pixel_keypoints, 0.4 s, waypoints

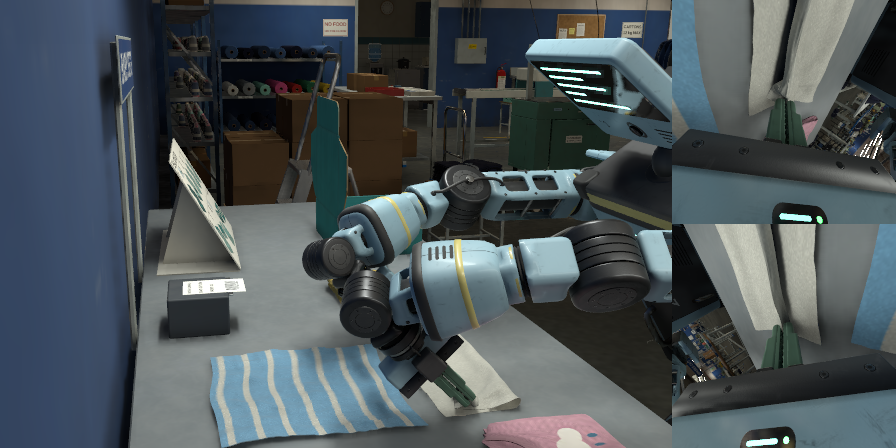R 133 192 1273, 70 64 32, -68 73 2, 2. L 184 246 1032, 68 66 30, 70 -72 0, 1. Base. Camera 515, 0 -97 -24

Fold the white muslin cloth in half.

R527598500576654500570664500 L572679501632745500620765500 B500500500
